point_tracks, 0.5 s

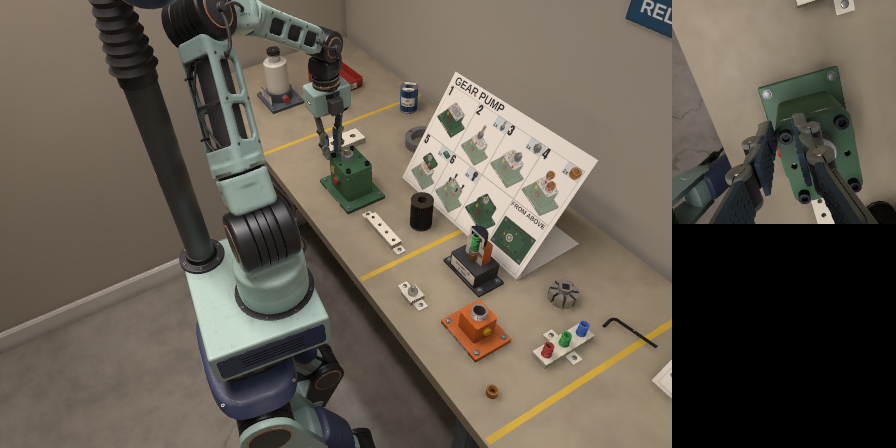R -11 -189 1356, 6 70 71, 88 -38 30, 19. Base. Camera 1805, -6 -70 -71
0: (327.2, 106.6, 1.271)
1: (324.0, 150.2, 1.351)
2: (337.6, 145.0, 1.362)
base: (0.000, 0.000, 0.000)

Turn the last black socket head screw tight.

0: (326.0, 107.8, 1.269)
1: (327.3, 153.3, 1.341)
2: (331.9, 144.2, 1.366)
